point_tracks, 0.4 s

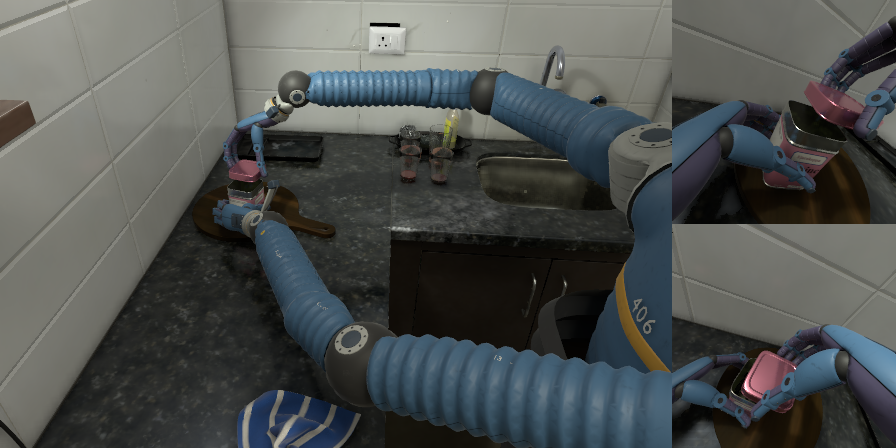R -227 -145 1292, -16 95 28, -91 -25 33, 82, tips 15 -10 143, 23 86 142, 6 87 142, -11 86 137. L -229 -45 1327, 8 -18 98, 100 6 -7, 80, tips 15 6 144, 23 -88 142, 6 -90 142, -11 -91 138. Camera 778, 0 -82 -57
0: (251.7, 118.9, 1.259)
1: (263.3, 170.5, 1.276)
2: (229.3, 161.9, 1.309)
3: (0.015, -0.010, 0.143)
4: (0.023, 0.086, 0.142)
5: (0.006, 0.087, 0.142)
6: (-0.011, 0.086, 0.137)
10: (235.2, 213.4, 1.209)
11: (266.3, 207.1, 1.324)
12: (228.7, 204.9, 1.330)
13: (0.015, 0.006, 0.144)
14: (0.023, -0.088, 0.142)
15: (0.006, -0.090, 0.142)
16: (-0.011, -0.091, 0.138)

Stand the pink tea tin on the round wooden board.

0: (248.5, 125.4, 1.249)
1: (257.5, 176.7, 1.268)
2: (228.5, 169.0, 1.297)
3: (0.015, -0.004, 0.145)
4: (0.022, 0.081, 0.142)
5: (0.006, 0.085, 0.142)
6: (-0.011, 0.085, 0.137)
10: (235.2, 213.7, 1.210)
11: (263.5, 207.1, 1.325)
12: (231.6, 205.4, 1.331)
13: (0.015, -0.010, 0.147)
14: (0.022, -0.076, 0.141)
15: (0.006, -0.083, 0.141)
16: (-0.011, -0.088, 0.137)
